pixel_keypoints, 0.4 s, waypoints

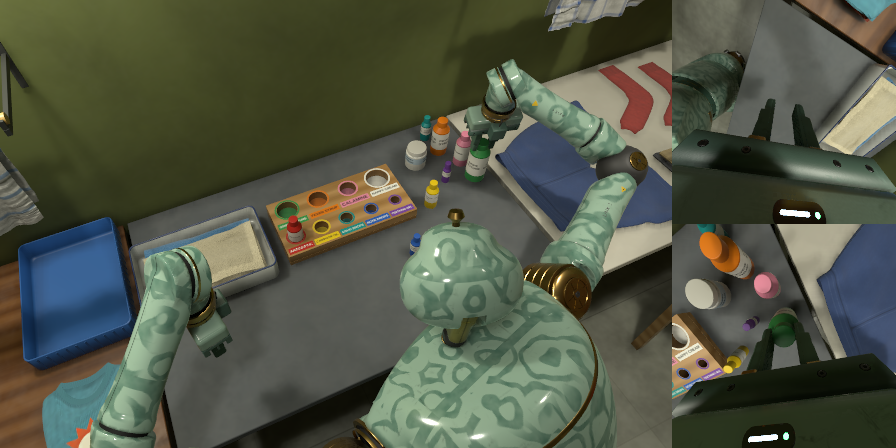R 346 -189 1179, 3 43 90, 99 -14 4, 29. L -204 197 835, 4 60 80, -59 -63 50, 25. Base. Camera 967, -4 -60 -80

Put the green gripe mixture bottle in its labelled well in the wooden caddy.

R658302461634356465652353465 L359624500 B500500500
